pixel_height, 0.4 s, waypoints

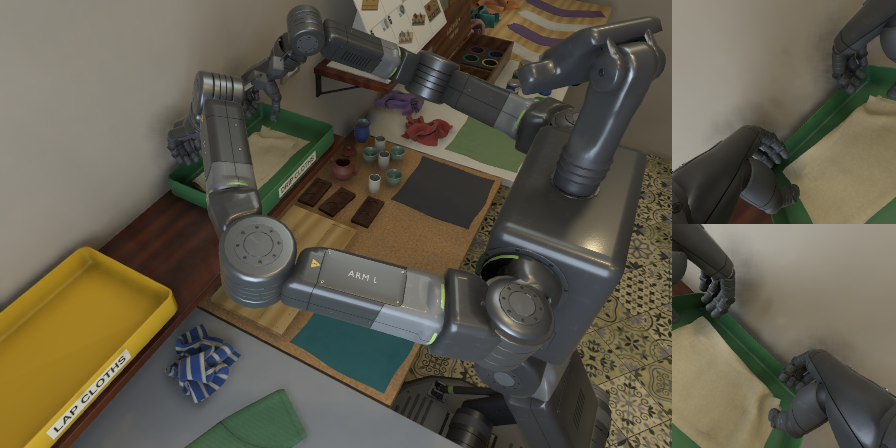R -166 614 931, -2 100 -2, -95 -1 32, 39, tips 15 20 124, 21 74 125, 4 74 125, -12 74 122, -28 77 110. L -255 615 772, 1 100 2, 76 1 -65, 39, tips 15 -20 125, 21 -74 125, 4 -74 125, -13 -74 122, -28 -76 109. Base. Camera 1047, 0 72 70, 100 0 0

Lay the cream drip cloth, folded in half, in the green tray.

R264106453501500503504t500498500i500502500m500502500r500502500l500501500 L210152453502500503506t500503500i500497500m500498500r500497500l500498500
